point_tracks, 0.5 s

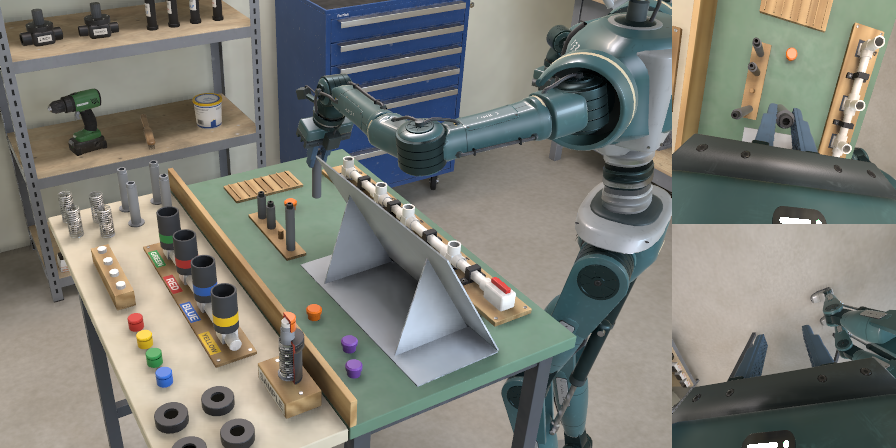R 579 -296 2116, 0 86 52, 67 38 -63, 50. L -43 -144 1752, -20 62 76, 87 -24 43, 20. Base. Camera 997, 1 -85 -52
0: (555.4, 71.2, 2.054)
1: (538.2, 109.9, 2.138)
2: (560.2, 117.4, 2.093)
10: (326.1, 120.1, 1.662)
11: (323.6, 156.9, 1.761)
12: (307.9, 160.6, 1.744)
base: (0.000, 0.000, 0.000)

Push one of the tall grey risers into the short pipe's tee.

0: (555.4, 71.0, 2.053)
1: (538.2, 109.7, 2.138)
2: (560.1, 117.2, 2.093)
10: (358.4, 123.2, 1.635)
11: (368.2, 162.7, 1.726)
12: (359.7, 161.1, 1.732)
